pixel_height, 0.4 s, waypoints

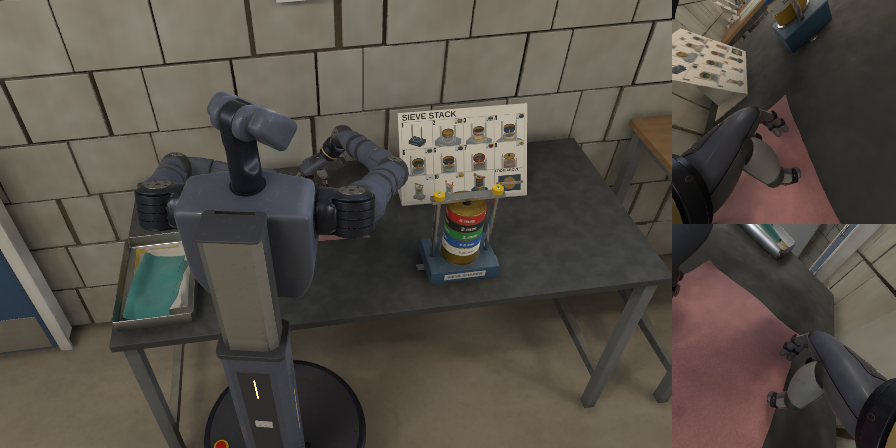R -119 1298 1533, -3 100 -1, -99 -3 -14, 61, tips 15 9 124, 24 85 125, 7 84 126, -10 40 66, -21 39 59. L -75 1298 1338, 2 100 0, -99 2 -15, 60, tips 15 -9 124, 24 -84 126, 6 -84 125, -10 -40 66, -22 -39 59. Base. Camera 1324, -2 69 72, 100 3 0

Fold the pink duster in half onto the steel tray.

R311191015500500500501t500499500i500500500m500500500r500500501l500500500 L324232014500500500501t500501500i500500500m500500500r500500500l500500500 B500500500
